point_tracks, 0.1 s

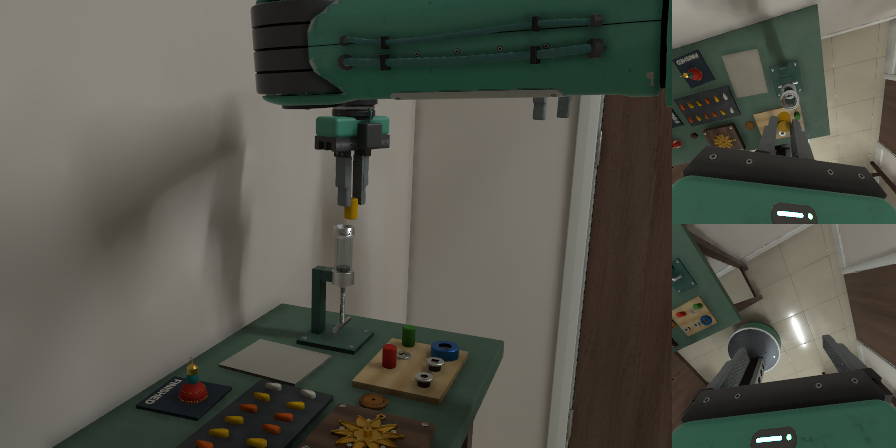R 387 -200 1172, -2 98 21, 61 -16 78, 110. L 24 -41 987, -2 98 21, 74 -13 66, 20. Base. Camera 413, 2 -98 -22
0: (556.9, 41.8, 1.146)
1: (537.6, 112.1, 1.121)
2: (563.1, 110.3, 1.222)
10: (352.5, 115.8, 0.962)
11: (360.1, 194.8, 1.001)
12: (341.0, 197.5, 0.974)
base: (0.000, 0.000, 0.000)

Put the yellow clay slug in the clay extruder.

0: (557.0, 41.7, 1.146)
1: (537.6, 112.1, 1.121)
2: (563.2, 110.2, 1.222)
10: (351.3, 116.6, 0.966)
11: (358.6, 195.4, 1.004)
12: (340.1, 198.0, 0.978)
